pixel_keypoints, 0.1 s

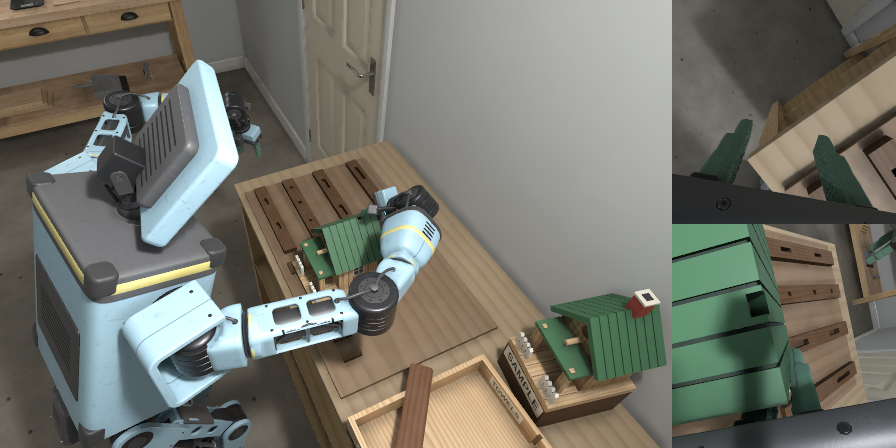R 86 -26 1262, -54 10 83, -29 -96 -7, 12. L -295 -248 1572, 7 52 85, 91 30 -27, 59. Base. Camera 1923, 0 -68 -73

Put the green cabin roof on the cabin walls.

R558476500531490499529479500 L405354500
